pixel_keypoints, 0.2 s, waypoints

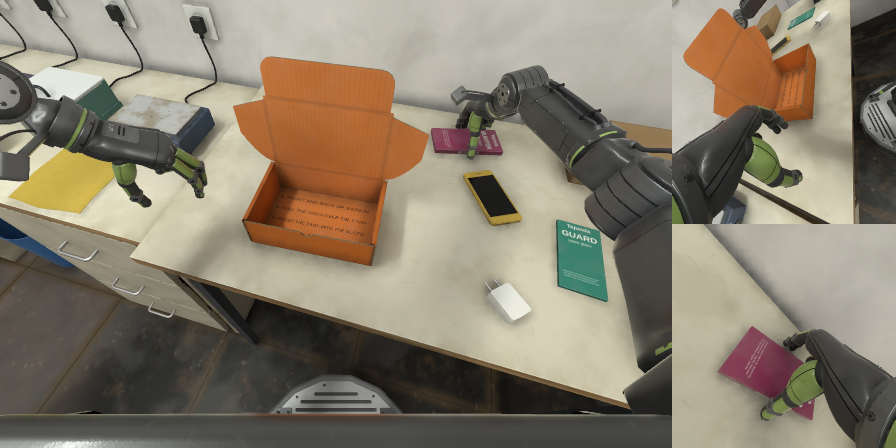R 332 -217 762, 2 58 82, 6 -81 58, 96, tips 15 -12 123, 24 106 124, 6 107 125, -10 40 67, -22 39 59. L -275 -50 503, 0 57 82, -95 27 -18, 70, tips 15 -4 124, 24 -89 125, 6 -89 125, -10 -40 66, -21 -39 59. Base. Head 0 55. Camera 516, 0 -57 -82

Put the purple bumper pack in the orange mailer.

R646305499633392502624351497t500505501i500495501m500495500r500500500l500500500 L296368500310464501363444499t500499501i500501500r500500500l500500499 B500501500 E499499
